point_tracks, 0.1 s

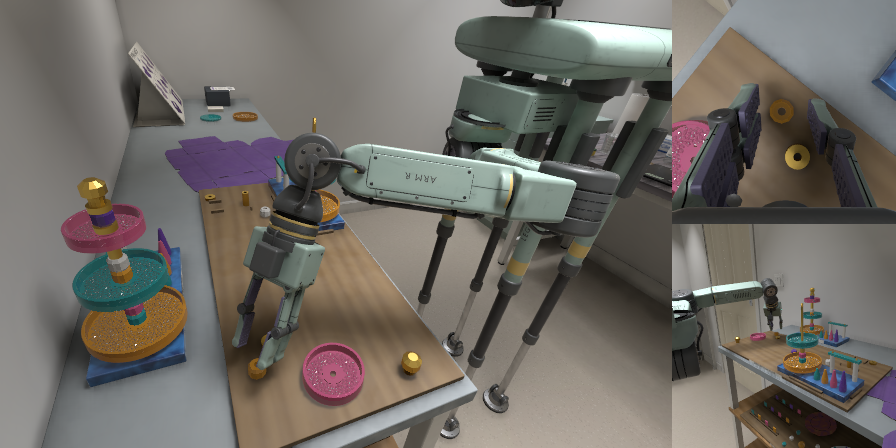R -104 156 452, -31 95 9, -87 -32 39, 40. Base. Camera 450, 7 -84 -53
0: (283.4, 255.5, 0.442)
1: (274.8, 350.8, 0.441)
2: (239.7, 330.3, 0.464)
base: (0.000, 0.000, 0.000)

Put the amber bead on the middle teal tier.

0: (282.6, 259.1, 0.439)
1: (273.3, 355.0, 0.438)
2: (238.1, 334.1, 0.461)
